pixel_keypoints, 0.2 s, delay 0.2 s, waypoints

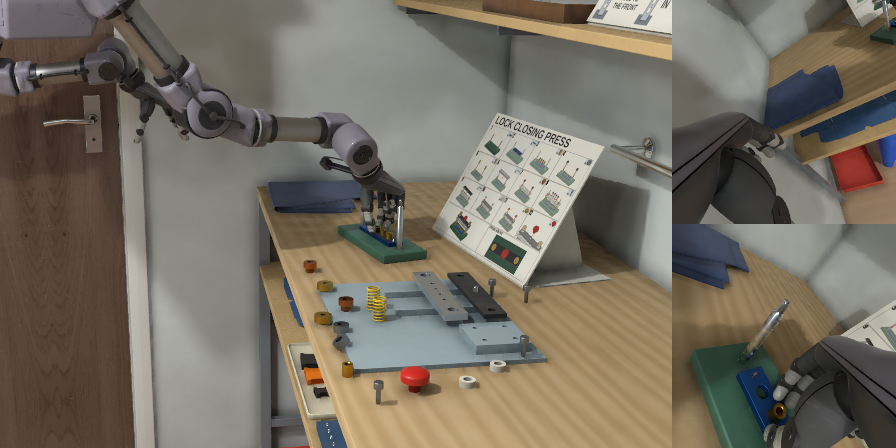R 90 2 2023, 2 95 30, 58 -26 78, 25, tips 15 26 124, 22 65 125, 5 66 125, -11 40 65, -27 37 59. L -424 -212 2278, -1 96 27, -89 11 -44, 96, tips 15 12 123, 26 -105 124, 5 -106 125, -16 -106 122, -40 -102 103. Base. Camera 589, 1 -96 -27

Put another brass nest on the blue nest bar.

R540398491534484489547475492t500500501i500500500m500501500r500500501l499500500 L324295500 B500500500
